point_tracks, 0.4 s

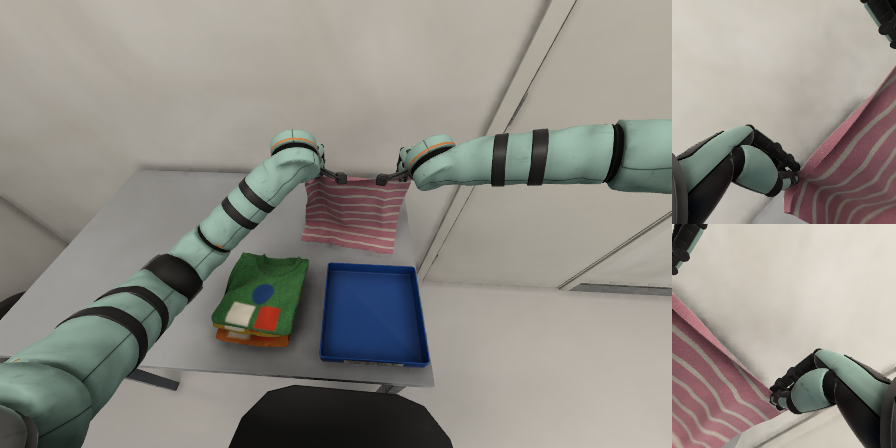R 156 -113 601, 3 41 91, 8 -91 41, 0, tips 13 37 104, 20 42 106, 4 35 104. L -43 -125 613, 2 40 91, -8 91 -40, 0, tips 13 -33 104, 21 -40 105, 4 -40 105. Base. Camera 595, -1 -64 -77
0: (413.3, 140.2, 0.491)
1: (400.6, 179.3, 0.597)
2: (400.3, 172.3, 0.605)
3: (0.013, 0.037, 0.104)
4: (0.020, 0.042, 0.106)
5: (0.004, 0.035, 0.104)
10: (312.2, 136.4, 0.503)
11: (316.8, 175.2, 0.609)
12: (317.7, 168.3, 0.617)
13: (0.013, -0.033, 0.104)
14: (0.021, -0.040, 0.105)
15: (0.004, -0.040, 0.105)
base: (0.000, 0.000, 0.000)

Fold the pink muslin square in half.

0: (408.3, 145.8, 0.532)
1: (397.2, 180.9, 0.639)
2: (397.1, 174.3, 0.647)
3: (0.014, 0.051, 0.099)
4: (0.016, 0.031, 0.101)
5: (0.004, 0.034, 0.103)
10: (314.8, 142.0, 0.545)
11: (319.2, 177.1, 0.651)
12: (319.9, 170.6, 0.659)
13: (0.014, -0.046, 0.099)
14: (0.017, -0.031, 0.101)
15: (0.004, -0.036, 0.103)
